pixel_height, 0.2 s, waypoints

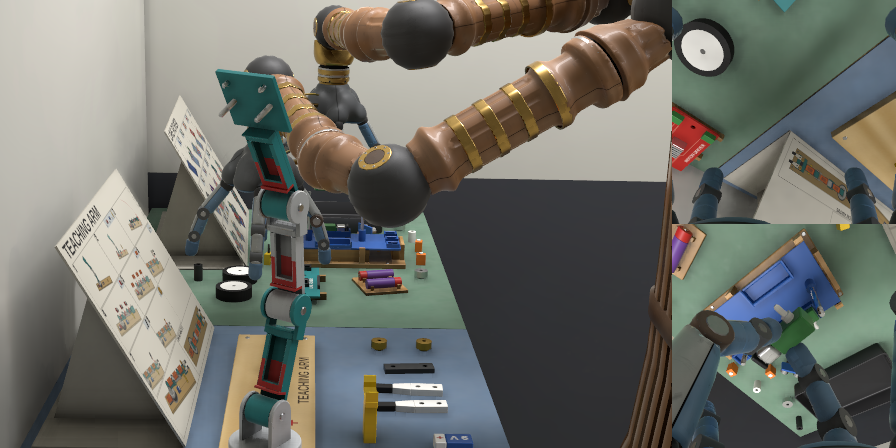R 0 482 2092, -1 100 0, -17 -1 99, 13, tips 0 -16 178, 123 0 174, 0 16 178, -124 0 174. L -116 540 1781, -5 100 -2, 100 5 2, 195, tips 0 110 179, 110 0 179, 0 -110 179, -110 0 179. Base. Camera 652, 1 27 96, 100 -2 0

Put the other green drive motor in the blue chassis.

R331197133499514499487t500515491i506500496m500479487r494500496 L257249112500500500500 B500500500
